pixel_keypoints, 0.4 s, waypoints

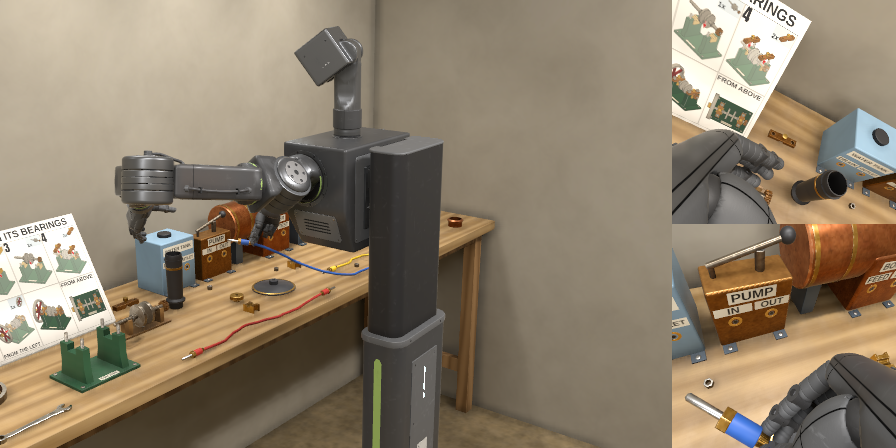R -229 48 2275, -37 92 -17, -12 13 98, 4, tips 13 27 105, 20 43 105, 7 43 106, -8 36 47, -18 35 42. L -430 -9 1970, 49 24 84, 80 -50 -32, 81, tips 13 10 103, 18 -89 104, 3 -90 105, -11 -90 102, -24 -88 86. Base. Camera 838, 1 -96 -28

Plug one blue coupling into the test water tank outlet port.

R406473490381525489383529485t501522492i497491496m497490494r500500500l500500500 L286474500 B500500500
